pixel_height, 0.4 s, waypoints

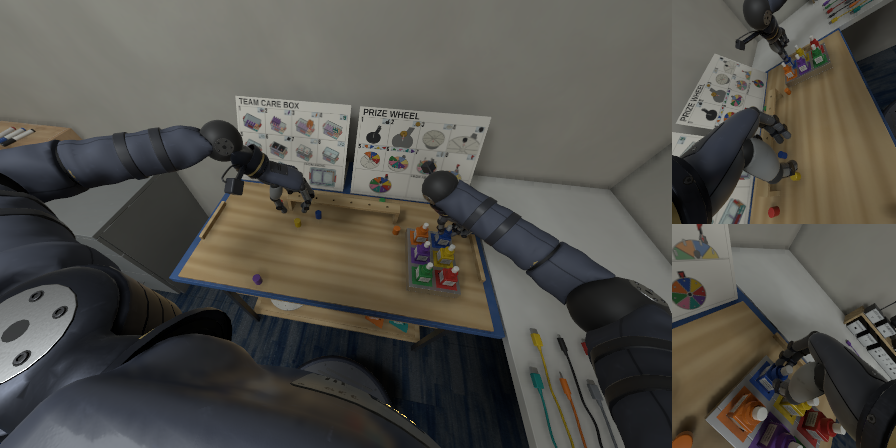R 324 529 380, -1 100 1, 100 1 10, 17, tips 15 31 124, 24 63 125, 6 63 125, -10 43 56, -22 42 51. L -109 434 385, 0 100 0, -98 0 -21, 34, tips 14 -22 125, 24 -72 126, 6 -72 125, -10 -40 66, -22 -39 60. Base. Head 23 53. Camera 625, 0 79 61, 100 0 0

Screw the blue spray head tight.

R446230094498592500485t502514496i499494498m500493497r499500501l500500500 L293207191500500500501t500499500m500501500r500500500l501500500 B500500500
